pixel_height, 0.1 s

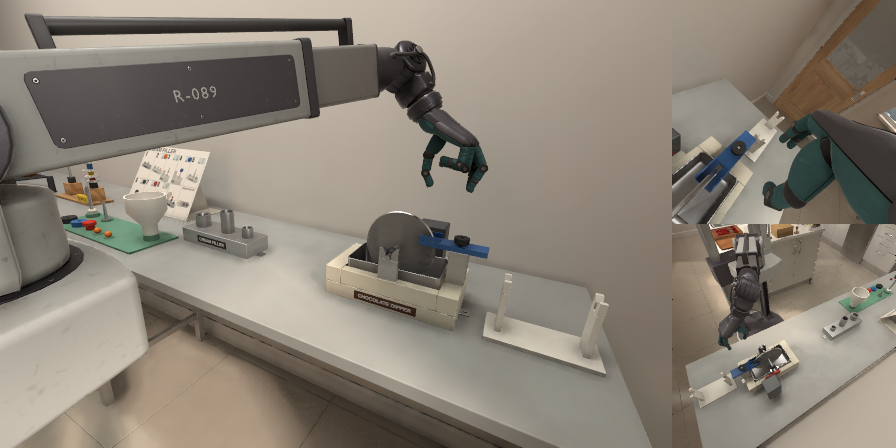R 224 111 613, 0 100 1, 93 0 -38, 60, tips 15 10 122, 24 85 123, 6 85 123, -9 32 78, -18 32 70. Base. Camera 416, 1 31 95, 100 -3 0

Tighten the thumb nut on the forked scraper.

done
